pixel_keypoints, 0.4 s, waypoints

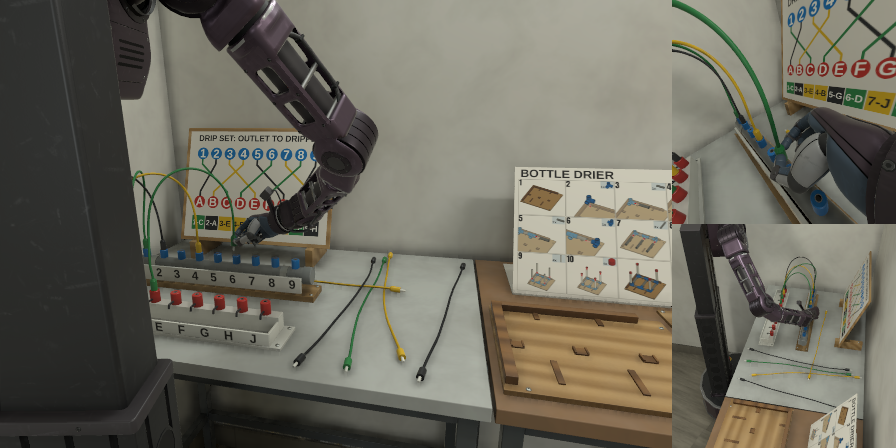R -236 42 996, -78 62 -8, -30 -26 92, 3, tips 14 27 91, 15 48 92, 6 38 52, -8 35 47, -18 35 43. Base. Camera 420, -1 -96 -27

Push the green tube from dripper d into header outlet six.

R438483504399535509398531502t501515492i503486491m500499501r500500500l500500500 B500500500
